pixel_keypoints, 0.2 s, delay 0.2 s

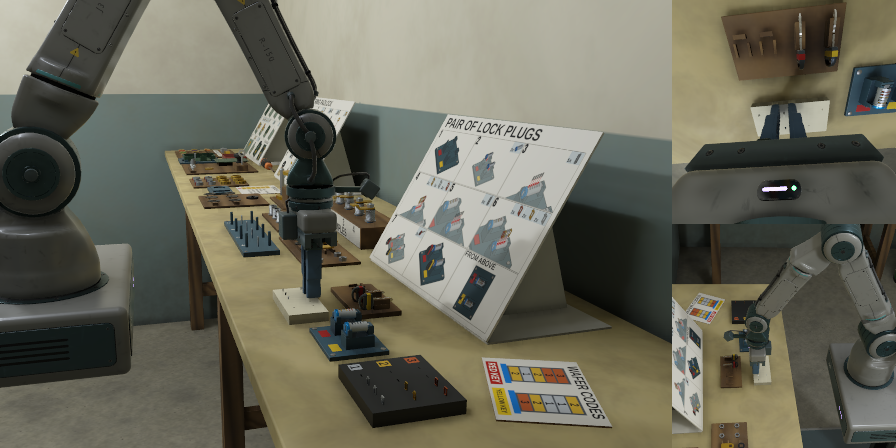R -36 93 979, 0 98 20, 28 19 -94, 12. Camera 331, 0 -98 -22

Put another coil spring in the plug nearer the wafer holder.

R474475497472589500477599500
